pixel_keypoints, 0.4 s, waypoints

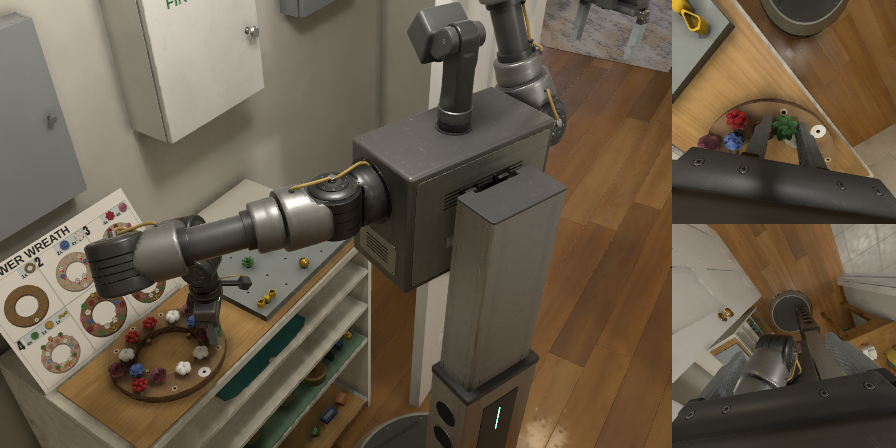R 540 -365 1321, -7 81 58, 61 50 -62, 110. L -277 247 1492, 3 79 62, 3 62 -79, 33. Base. Camera 2031, -3 -79 -62

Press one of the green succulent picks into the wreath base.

R783143501 L372607503378673506380652500 B500500500
